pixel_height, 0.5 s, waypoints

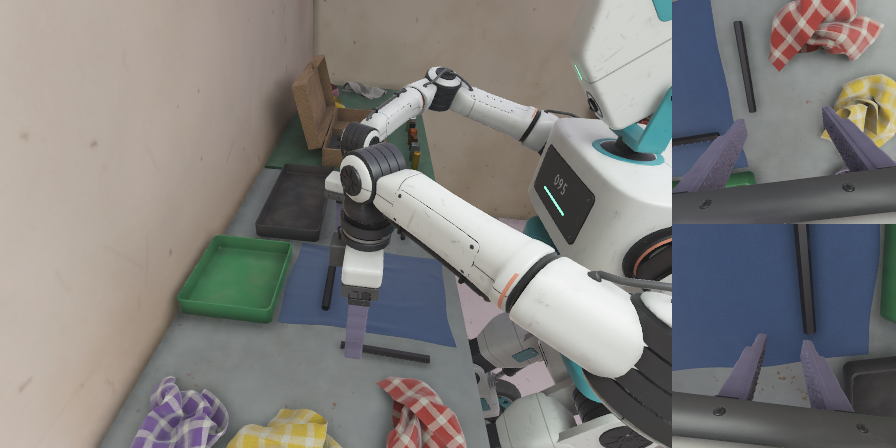R 59 562 711, -1 100 0, -93 -1 37, 43. L 51 463 386, 0 100 0, -12 0 -99, 94. Base. Camera 624, 2 58 81, 100 -4 0

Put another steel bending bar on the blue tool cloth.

R375214063500545499503 L369326121500502499483 B500500500
